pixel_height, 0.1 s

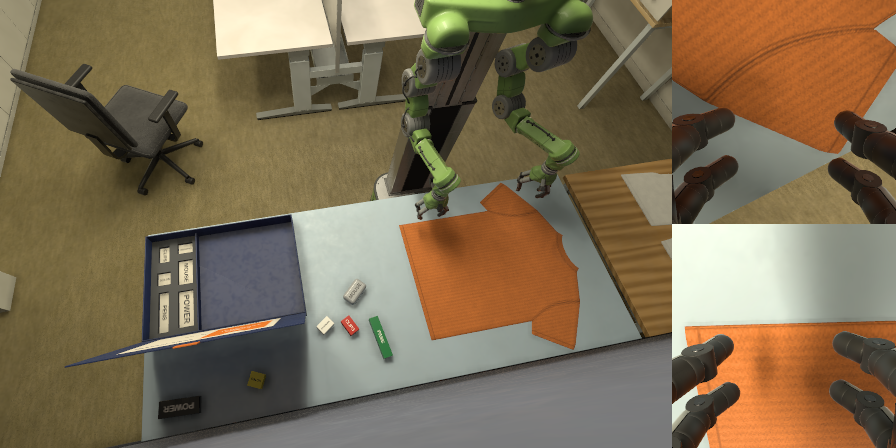R 423 1357 692, 0 100 1, 98 0 18, 64, tips 18 -40 147, 18 40 147, -18 40 147, -18 -40 147. L 848 1317 786, 0 100 0, -92 0 40, 64, tips 18 40 147, 18 -40 147, -18 -40 147, -18 40 147. Base. Camera 1459, 2 91 42, 100 -2 0

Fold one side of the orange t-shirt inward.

R428211102500500500499t500500500i500501500m500501500r500499500 L527188136500503500501t500501500i500500500m500500500r500500500 B500500500
